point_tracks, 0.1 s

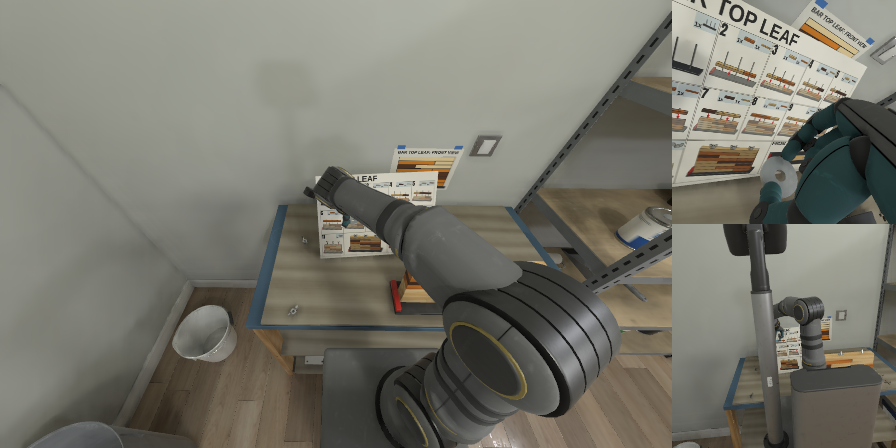R 46 -10 614, -6 64 76, 65 -56 52, 14, tips 14 20 91, 15 56 92, 5 37 57. Base. Head 0 47. Camera 713, 0 -68 -73
0: (357.7, 185.4, 0.523)
1: (348.0, 222.7, 0.605)
2: (355.5, 215.9, 0.623)
3: (0.014, 0.020, 0.091)
4: (0.015, 0.056, 0.092)
5: (0.005, 0.037, 0.057)
base: (0.000, 0.000, 0.000)
head: (0.000, 0.819)

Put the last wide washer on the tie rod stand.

0: (383.2, 175.5, 0.538)
1: (371.4, 211.4, 0.626)
2: (375.4, 207.6, 0.636)
3: (0.014, 0.021, 0.090)
4: (0.015, 0.051, 0.090)
5: (0.005, 0.037, 0.058)
